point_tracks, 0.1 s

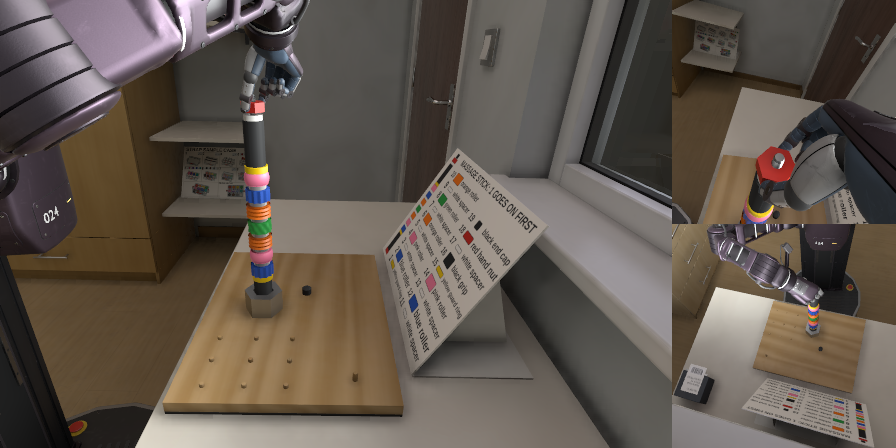R -121 -179 585, -42 76 49, 34 -38 86, 18, tips 12 18 104, 13 61 105, 5 36 62, -8 34 55, -18 32 50. Base. Camera 472, 2 -91 -41
0: (282.1, 19.3, 0.526)
1: (246.3, 103.3, 0.569)
2: (259.5, 100.4, 0.602)
3: (0.012, 0.018, 0.104)
4: (0.013, 0.061, 0.105)
5: (0.005, 0.036, 0.062)
6: (-0.008, 0.034, 0.055)
7: (-0.018, 0.032, 0.050)
base: (0.000, 0.000, 0.000)

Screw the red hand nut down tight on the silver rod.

0: (271.9, 18.5, 0.509)
1: (246.2, 102.7, 0.577)
2: (259.1, 101.5, 0.593)
3: (0.013, 0.024, 0.103)
4: (0.013, 0.055, 0.104)
6: (-0.008, 0.034, 0.054)
7: (-0.018, 0.033, 0.049)
